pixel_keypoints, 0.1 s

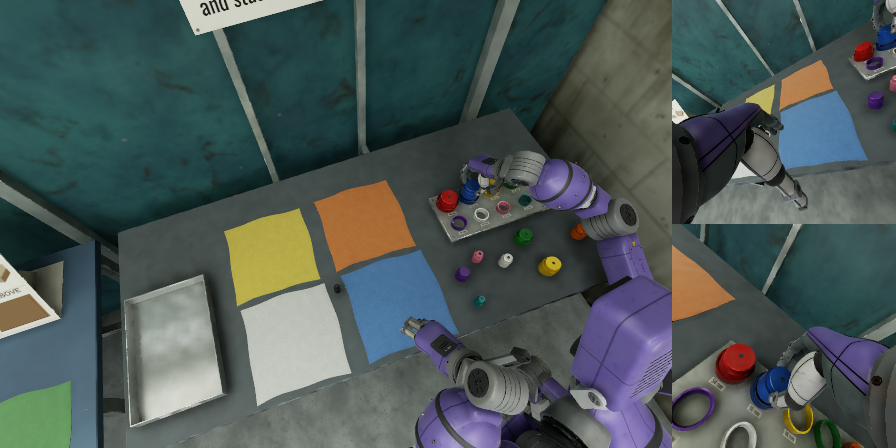R 406 -117 1064, 8 46 88, -43 -78 45, 38, tips 16 18 124, 24 70 125, 6 71 125, -10 44 56. L 208 261 766, 8 46 88, 61 68 -41, 96, tips 15 12 123, 21 -106 124, 4 -106 125, -13 -107 122. Base. Camera 989, -8 -46 -88

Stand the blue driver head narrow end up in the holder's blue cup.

R646403500639448503631433496t503523495i499489497m500487495r500499500 L606664500 B500500500
